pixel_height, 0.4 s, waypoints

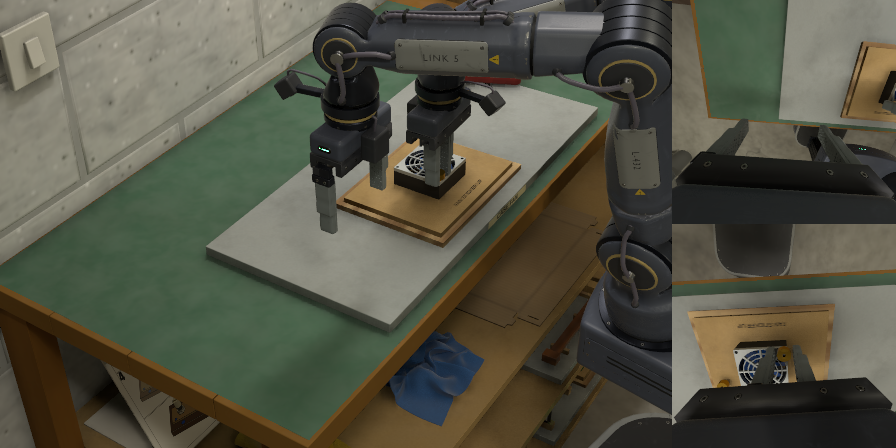R 116 905 1356, 0 100 0, -54 0 -84, 25. L -8 796 1134, 0 100 0, 57 0 82, 100. Base. Camera 986, -2 59 81, 100 4 0

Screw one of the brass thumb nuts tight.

R437171081500394501500 L353199190500500500500 B500500500
